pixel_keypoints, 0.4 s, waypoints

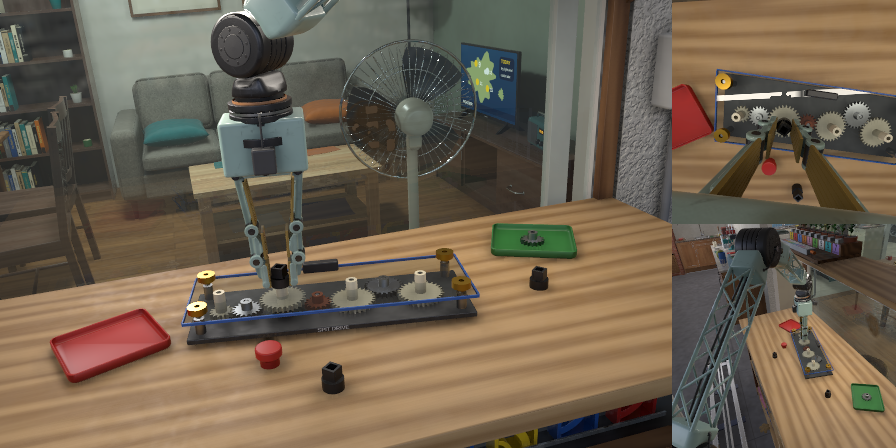R -88 69 969, 7 93 36, 99 -9 4, 28. Base. Camera 495, -7 -93 -36

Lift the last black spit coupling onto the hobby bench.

R433442494435553495448552494 B500500500
